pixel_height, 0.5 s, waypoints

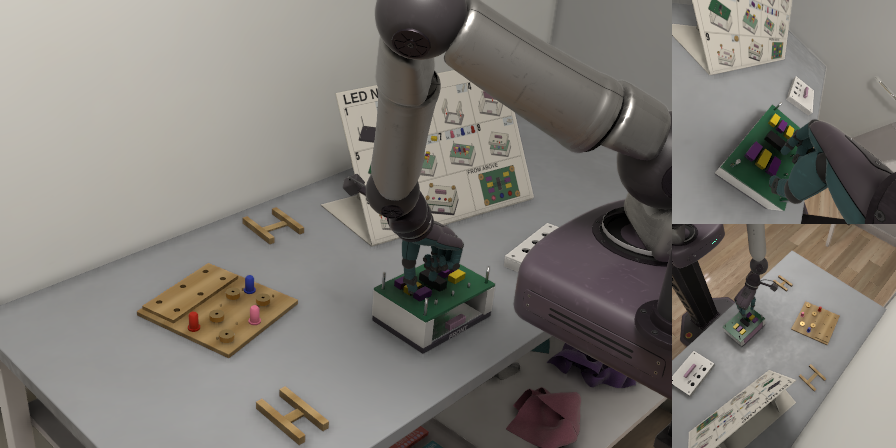R 169 789 1224, 0 100 0, 70 0 72, 21, tips 15 21 124, 15 72 125, 7 43 74, -10 40 66, -22 39 60. Base. Camera 891, 2 49 87, 100 -3 0

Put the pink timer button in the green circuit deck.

R422277104500500500503t500495500i501505501m499501506r500500500l500500499 B500500500
